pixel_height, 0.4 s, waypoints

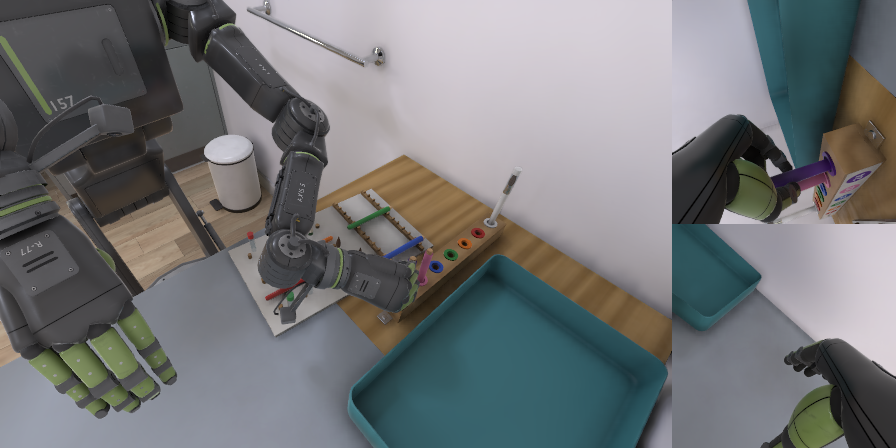R -196 325 150, 0 100 0, 70 0 -71, 96, tips 15 -12 123, 21 106 124, 4 106 125, -13 107 122, -28 104 102. L 130 473 325, 63 47 62, -71 2 71, 2, tips 15 -34 124, 16 -59 125, 7 -45 63, -10 -42 56, -22 -41 51. Base. Camera 570, 2 73 69, 100 -2 0

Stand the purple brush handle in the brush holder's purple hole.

L405280088500500500498t501490497i501510497m500500500r500500500l501501501 B500500500
